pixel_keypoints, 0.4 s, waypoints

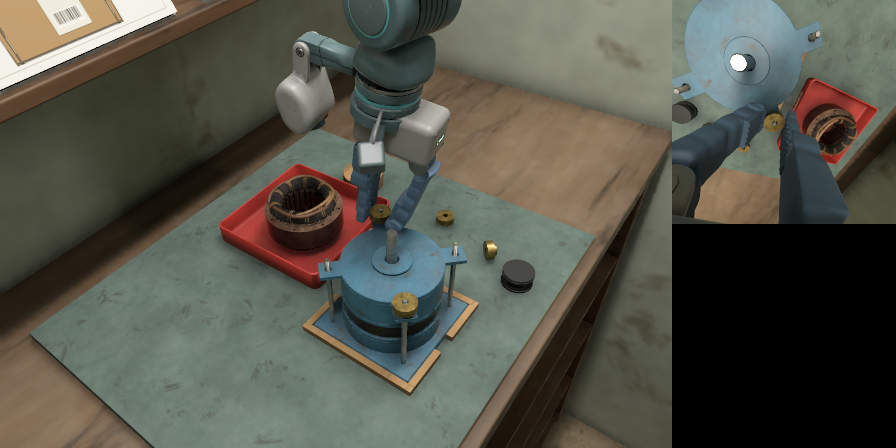R 40 -18 655, -6 69 72, -86 -40 31, 23. Camera 545, -6 -74 -66

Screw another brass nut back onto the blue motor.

R546350500542482507528469500
